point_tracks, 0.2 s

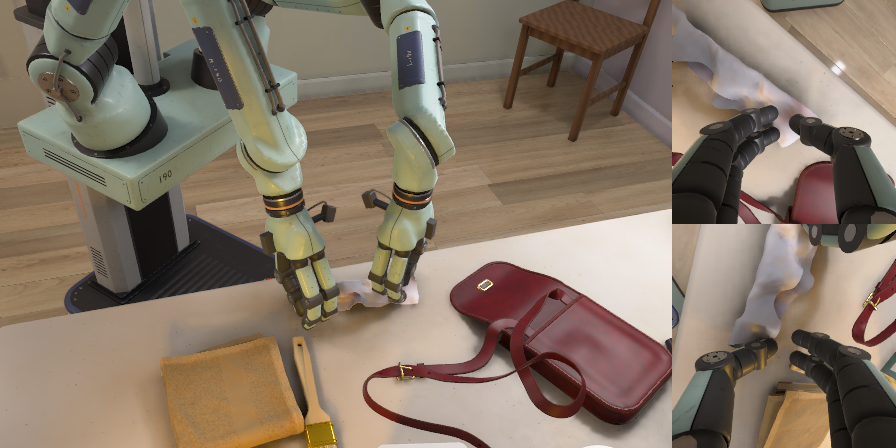R -44 137 1015, 17 90 40, 57 24 -79, 16, tips 0 -20 177, 15 19 178, -15 19 178. L 106 100 1075, -5 78 62, 55 -50 67, 12, tips 0 18 177, 15 -16 178, -15 -16 178. Camera 790, 4 -76 -64
0: (292.6, 242.0, 0.967)
1: (301.6, 304.3, 1.030)
2: (313.4, 312.1, 1.001)
3: (0.000, -0.020, 0.177)
4: (0.015, 0.019, 0.178)
5: (-0.015, 0.019, 0.178)
10: (405.8, 226.7, 1.001)
11: (401.6, 276.2, 1.086)
12: (392.6, 286.6, 1.065)
13: (0.000, 0.018, 0.177)
14: (0.015, -0.016, 0.178)
15: (-0.015, -0.016, 0.178)

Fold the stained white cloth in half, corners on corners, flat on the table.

0: (292.7, 241.3, 0.967)
1: (301.5, 303.7, 1.029)
2: (313.7, 311.7, 1.000)
3: (0.000, -0.022, 0.177)
4: (0.015, 0.020, 0.178)
5: (-0.015, 0.020, 0.178)
10: (405.9, 226.3, 1.000)
11: (401.8, 275.8, 1.086)
12: (392.6, 286.4, 1.064)
13: (0.000, 0.020, 0.177)
14: (0.015, -0.019, 0.178)
15: (-0.015, -0.018, 0.178)
